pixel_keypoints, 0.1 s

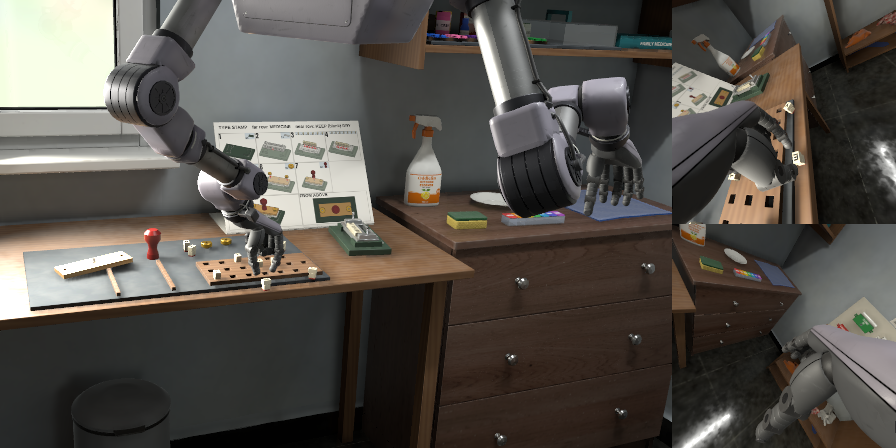R 481 -38 1395, -6 96 29, 60 -20 78, 96, tips 15 -12 123, 26 105 124, 5 106 125, -16 106 122, -40 102 103. L -151 91 1608, -6 95 29, -68 18 -71, 12, tips 15 -27 124, 22 -65 126, 5 -43 74, -11 -40 66, -27 -38 59. Base. Camera 1413, 6 -96 -29

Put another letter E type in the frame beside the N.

R771371500t500500500 L429482501422566501433561501t500500500i500499500m500500500r500500500l500500500 B500500500
